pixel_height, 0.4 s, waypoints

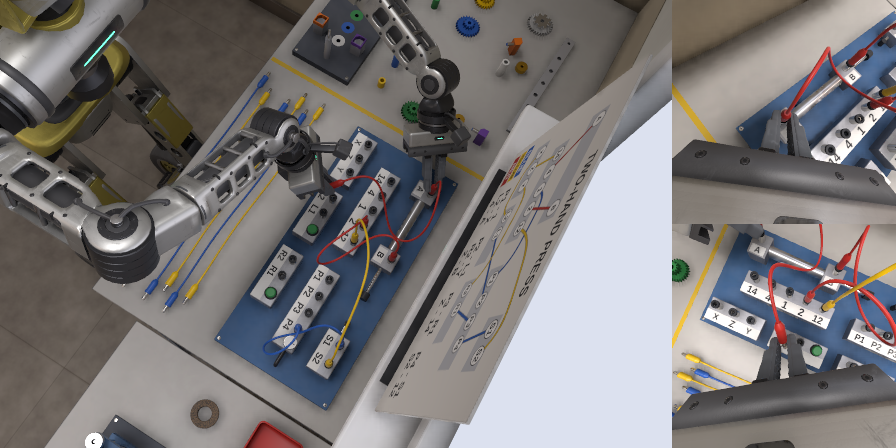R 67 1048 436, 44 89 -5, 9 -10 -99, 11. L 275 1095 464, 10 77 -64, -99 0 -15, 11. Base. Camera 1163, 8 94 33, 100 -8 0

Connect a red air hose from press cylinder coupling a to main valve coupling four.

R292197113489464533489 L432184066500500500489 B500500500
